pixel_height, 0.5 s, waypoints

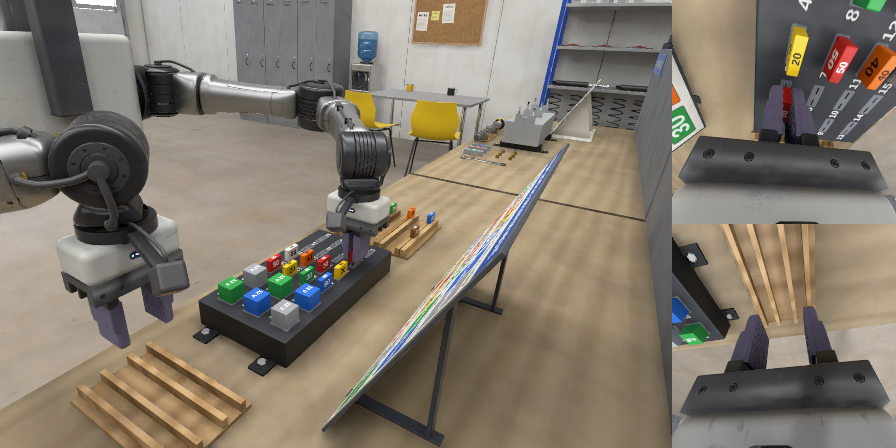R -201 274 356, 0 100 0, -55 0 -84, 40. L 46 337 643, 0 100 0, -84 0 54, 8. Base. Camera 409, 1 41 91, 100 -3 0

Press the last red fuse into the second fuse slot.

R136317134 L354260050500500500492 B500500500
